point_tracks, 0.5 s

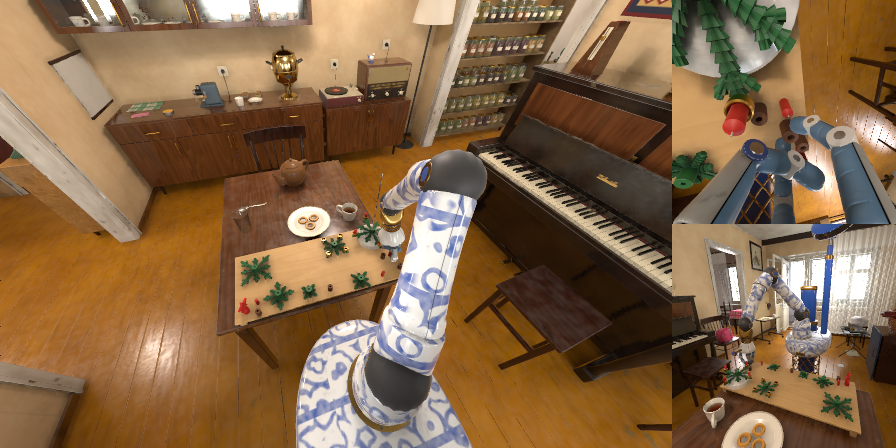R 211 116 857, 16 72 67, 91 16 -39, 24, tips 0 28 102, 15 7 147, -13 6 146. Base. Head -18 47. Camera 778, 0 -68 -73
0: (390.4, 231.6, 0.776)
1: (384.6, 252.2, 0.866)
2: (396.0, 254.6, 0.848)
3: (0.000, 0.028, 0.102)
4: (0.015, 0.007, 0.147)
5: (-0.013, 0.006, 0.146)
base: (0.000, 0.000, 0.000)
head: (-0.313, 0.820)

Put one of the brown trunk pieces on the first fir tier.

0: (398.6, 201.7, 0.728)
1: (393.7, 227.0, 0.815)
2: (401.9, 227.4, 0.807)
4: (0.004, 0.005, 0.143)
5: (-0.004, 0.006, 0.142)
